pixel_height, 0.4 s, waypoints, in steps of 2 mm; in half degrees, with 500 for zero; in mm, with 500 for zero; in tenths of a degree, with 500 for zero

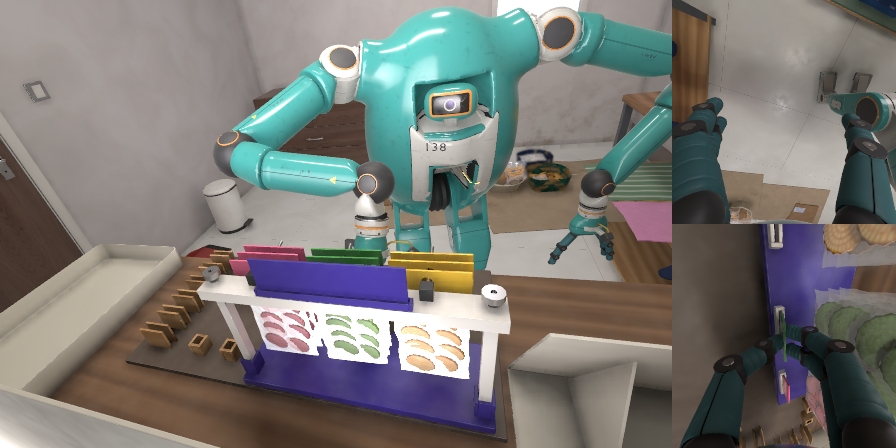R -22 462 440, -18 92 -35, -25 -38 -89, 0, tips 0 -8 145, 12 8 146, -12 7 146. L 590 709 785, 0 100 0, -100 0 2, 126, tips 0 75 145, 12 -74 147, -12 -74 147. Base. Camera 1298, -9 52 85, 98 18 0

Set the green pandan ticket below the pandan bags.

R369313416499500500500t500509496i500493497m500494497 L579256294500499500500 B500500500
